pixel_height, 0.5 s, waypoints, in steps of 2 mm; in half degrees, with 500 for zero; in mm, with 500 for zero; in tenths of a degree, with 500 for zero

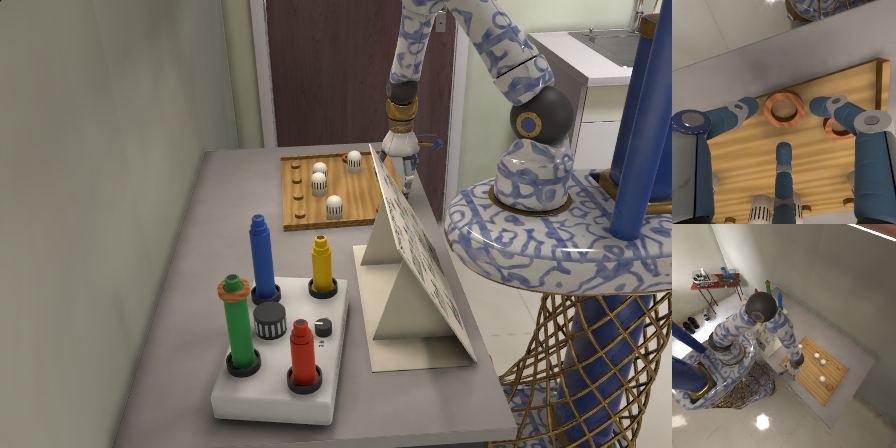R 140 705 1370, 0 100 0, -69 0 -73, 57, tips 0 -36 147, 31 18 147, -31 18 147. Base. Camera 1552, -2 51 86, 100 3 0

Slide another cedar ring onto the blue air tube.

R398191412500500500499t500500500i500500500m500500500 B500500500
